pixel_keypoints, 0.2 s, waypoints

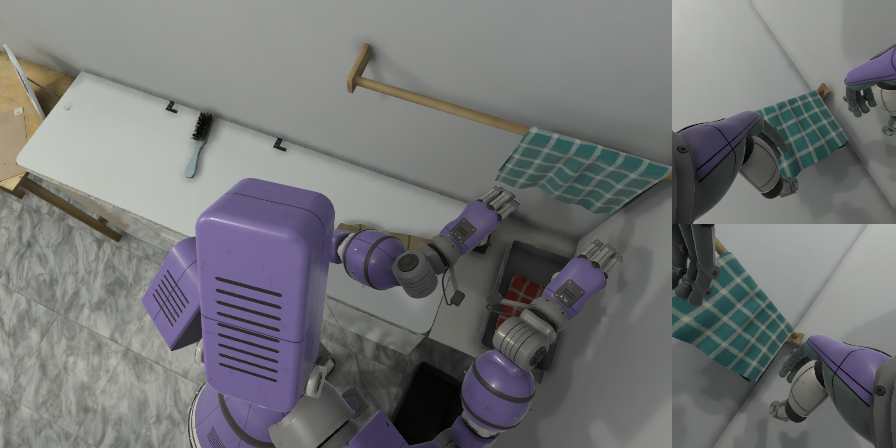R 476 63 808, 68 -32 66, 32 -68 -66, 38, tips 15 20 124, 21 73 125, 4 73 125, -13 74 122. L 332 -20 849, 73 -27 63, -32 68 66, 37, tips 15 -21 124, 21 -73 125, 4 -73 125, -13 -74 122. Base. Camera 1965, -8 -36 -93

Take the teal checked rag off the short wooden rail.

R736581477742560485766526482t500499500i500500500m500500500r500500500 L637505480659497487677462483t500500500i500500500m500500500r500500500 B500500500
